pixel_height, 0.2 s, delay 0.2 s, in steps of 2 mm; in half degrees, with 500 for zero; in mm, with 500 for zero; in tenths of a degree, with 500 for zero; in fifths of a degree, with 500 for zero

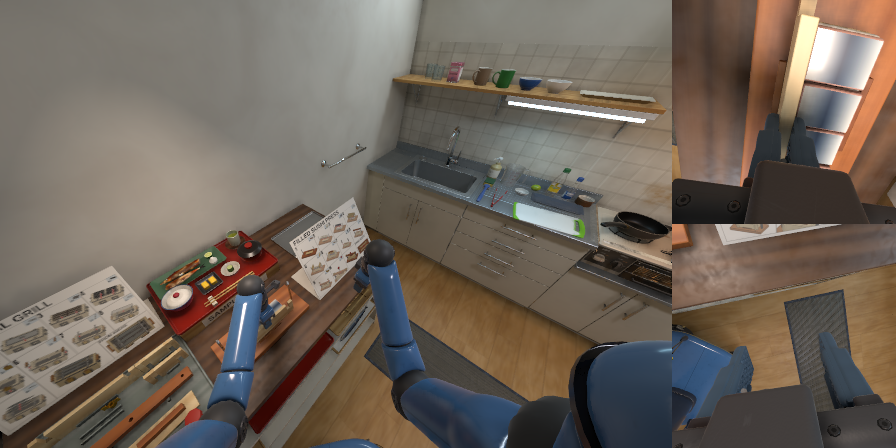R 97 651 457, -7 95 29, 65 -18 74, 64. L -256 809 385, 0 100 -1, -76 0 65, 11. Base. Head -9 41. Camera 1721, 0 65 76, 100 0 0

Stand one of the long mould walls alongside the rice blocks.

R363280535500500500500 L265322455500500500489 B500500500
